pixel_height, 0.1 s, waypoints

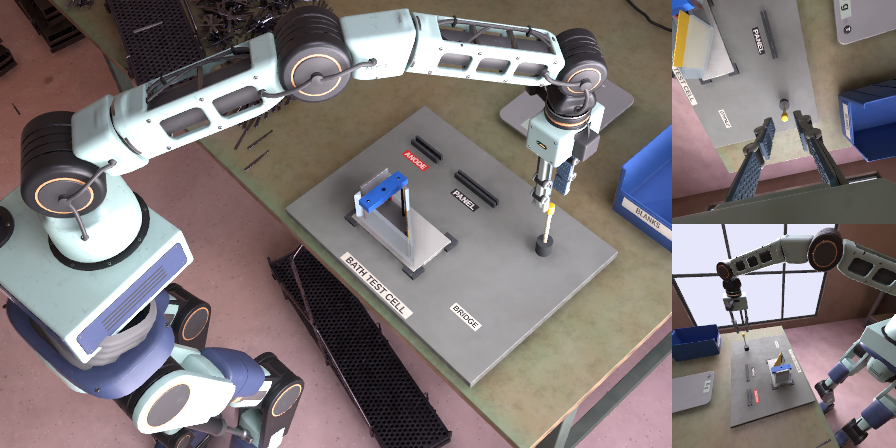R 239 1104 804, 0 100 0, 76 0 65, 36. Camera 1290, -8 82 57, 100 9 0

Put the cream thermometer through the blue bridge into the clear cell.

R551200161501501500500
